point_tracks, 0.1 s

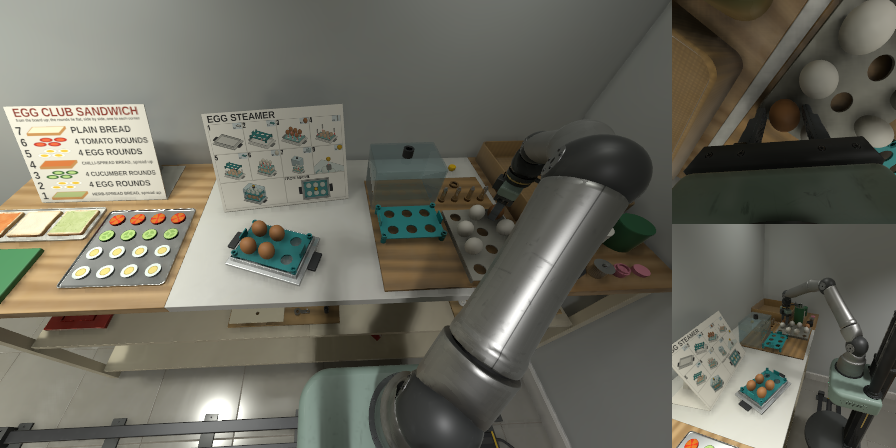R 495 -40 796, 0 65 76, -68 56 -48, 51. Base. Head -2 49. Camera 627, 0 -65 -76
0: (516.1, 179.7, 0.705)
1: (499.8, 204.0, 0.813)
2: (490.9, 216.2, 0.779)
base: (0.000, 0.000, 0.000)
head: (-0.042, 0.860)

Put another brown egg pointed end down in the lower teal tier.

0: (516.1, 179.7, 0.705)
1: (499.0, 205.0, 0.809)
2: (491.7, 215.1, 0.782)
head: (-0.044, 0.860)
